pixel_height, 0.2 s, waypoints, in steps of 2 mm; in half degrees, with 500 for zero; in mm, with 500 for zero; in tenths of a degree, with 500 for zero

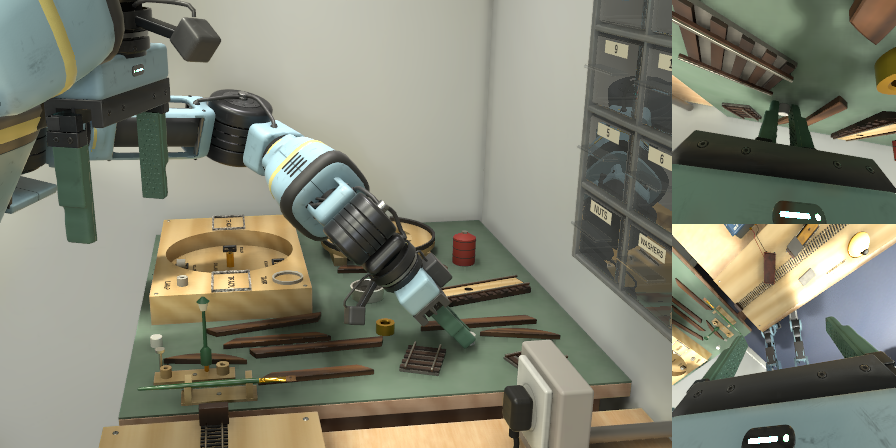R -173 197 658, 0 100 0, -25 0 -97, 110. L 167 500 1053, 67 74 9, -13 0 99, 15. Base. Camera 1316, 0 31 95, 100 0 0

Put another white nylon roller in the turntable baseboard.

L461328411500500500496 B500500500
